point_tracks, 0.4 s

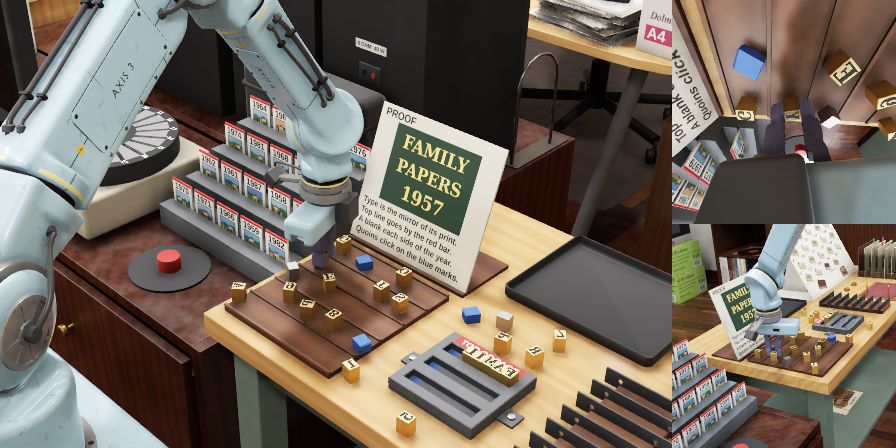R -13 36 1359, 1 85 53, -46 47 -75, 16. Base. Camera 769, -1 -85 -53
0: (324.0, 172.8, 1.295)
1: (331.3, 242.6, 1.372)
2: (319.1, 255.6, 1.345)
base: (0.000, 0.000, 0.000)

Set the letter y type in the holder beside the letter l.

0: (326.5, 154.3, 1.274)
1: (332.1, 227.1, 1.350)
2: (323.3, 238.2, 1.326)
